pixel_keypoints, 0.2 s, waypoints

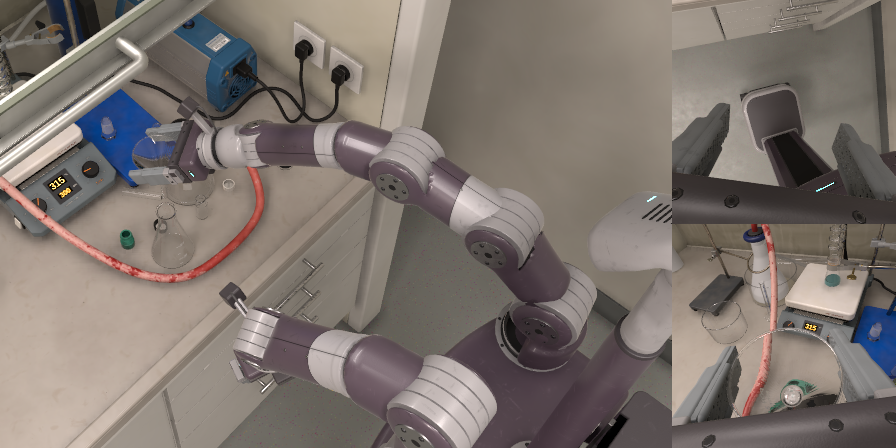R -319 -116 1545, -90 5 44, 21 -83 52, 79. L -83 192 1325, 1 24 97, 89 -44 10, 94. Camera 1564, 6 -53 -84

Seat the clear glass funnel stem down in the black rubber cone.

R373346493306387495322326492 L436682500477668500407721500
